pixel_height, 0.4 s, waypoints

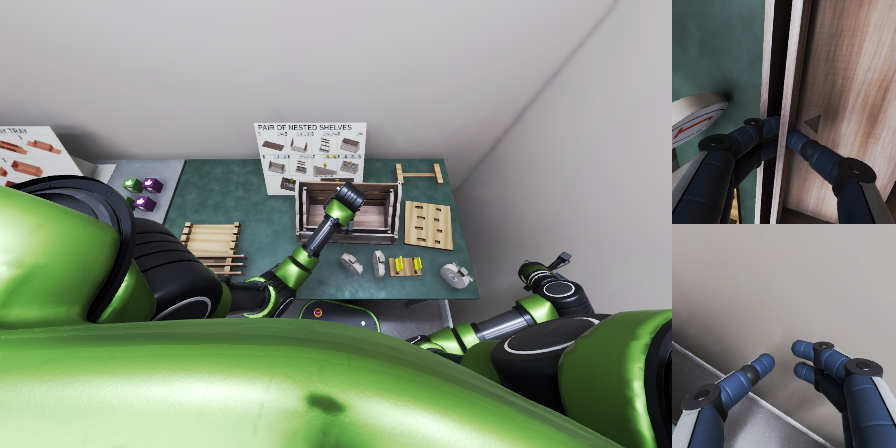R 632 672 146, 77 61 18, 49 -39 -78, 16, tips 0 -17 145, 12 16 146, -12 16 146. L 40 784 351, -1 97 -26, 2 26 97, 2, tips 0 10 145, 12 -8 147, -12 -9 146. Base. Camera 862, 0 91 42, 100 0 0

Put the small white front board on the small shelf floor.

R546274190500500500499t500501501i500500500m500500500 L345227071489500500498t500491496i500511495m500509496 B500500500
